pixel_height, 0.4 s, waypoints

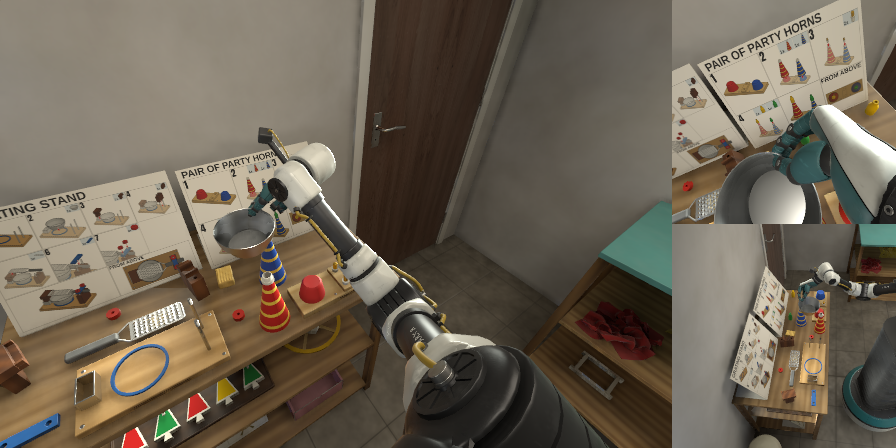R -186 411 565, -70 68 -20, 1 29 96, 0, tips 15 40 124, 23 52 125, 9 53 125, -10 43 55, -22 42 50. Base. Head -48 37. Camera 666, 1 62 78, 100 -2 0

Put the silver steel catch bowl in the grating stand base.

R210227254500471500500t505524489i499492497m496486492r500500500l500500500 B500501501
